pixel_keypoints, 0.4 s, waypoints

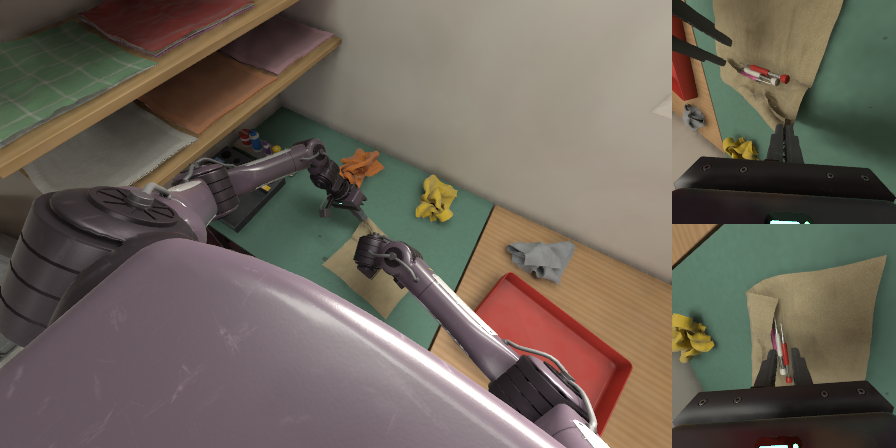R 136 108 796, 28 21 94, -63 77 2, 20. L 83 -23 869, 54 55 64, -69 -14 71, 2. Base. Head 35 59. Camera 809, 0 -51 -86

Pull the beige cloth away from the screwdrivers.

R546559469556555473546571473 L502454491519487496526489488 B500500500
